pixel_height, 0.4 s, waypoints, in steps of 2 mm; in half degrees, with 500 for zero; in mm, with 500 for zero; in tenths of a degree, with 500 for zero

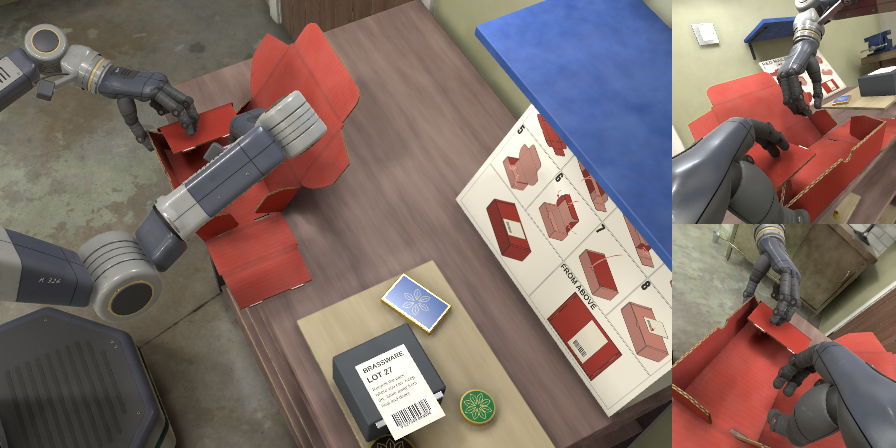R -132 1018 760, -5 100 -4, -47 1 88, 22, tips 15 29 124, 24 66 125, 6 65 125, -10 40 66, -21 39 59. L -276 1050 849, 47 78 -42, -86 51 -3, 70, tips 14 -4 124, 24 -88 125, 6 -88 125, -10 -40 66, -21 -39 60. Base. Camera 1878, 0 84 54, 100 0 0

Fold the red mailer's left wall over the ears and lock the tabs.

R270182428494494512501t500499500i500500501m500501500r500500500l500500500 L169134413500499500484t499495500i500500500m500506500r500501500l500500500 B500500500
